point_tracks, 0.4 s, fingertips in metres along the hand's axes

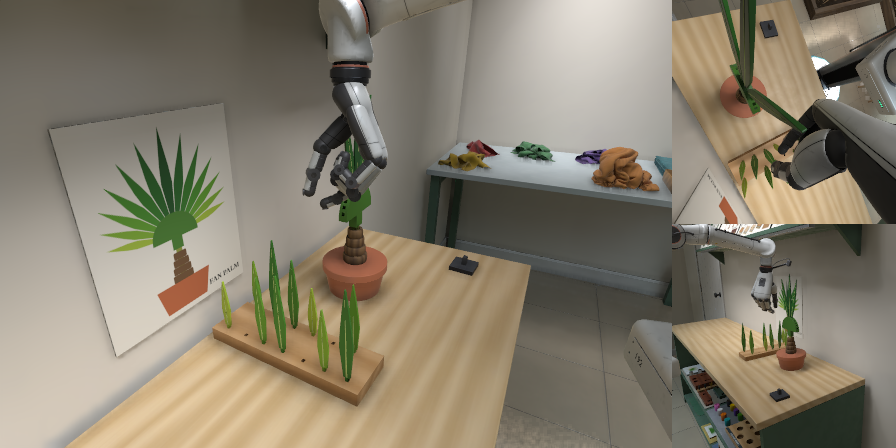R -28 -54 701, -61 75 24, 79 58 19, 4, tips 22 48 176, 22 85 178, 9 62 106, -14 57 94, -30 56 85. Base. Camera 1315, -1 -91 -40
0: (361.5, 138.9, 0.672)
1: (314.0, 188.7, 0.699)
2: (324.8, 196.8, 0.704)
3 thumb: (0.022, 0.048, 0.176)
4 index: (0.022, 0.085, 0.178)
5 middle: (0.009, 0.062, 0.106)
6 ring: (-0.014, 0.057, 0.094)
7 little: (-0.030, 0.056, 0.085)
base: (0.000, 0.000, 0.000)

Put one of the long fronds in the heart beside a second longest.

0: (345.8, 142.5, 0.670)
1: (304.8, 197.4, 0.699)
2: (316.6, 203.5, 0.707)
3 thumb: (0.021, 0.047, 0.177)
4 index: (0.022, 0.086, 0.178)
5 middle: (0.009, 0.061, 0.106)
6 ring: (-0.014, 0.058, 0.094)
